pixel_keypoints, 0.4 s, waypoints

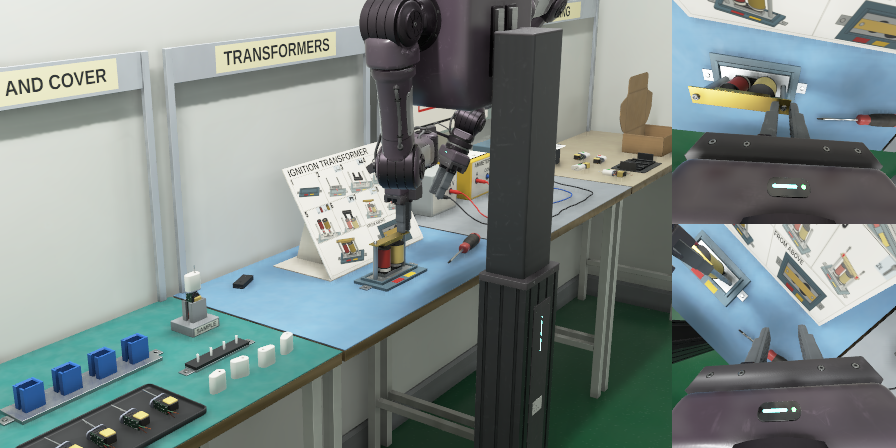R 271 -87 2375, -40 90 17, -22 -28 93, 40. L 170 6 2231, 2 96 29, 57 -25 78, 15. Base. Camera 774, -1 -96 -29

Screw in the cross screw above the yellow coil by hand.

R618389500 L566433500564500501568505499 B500500500
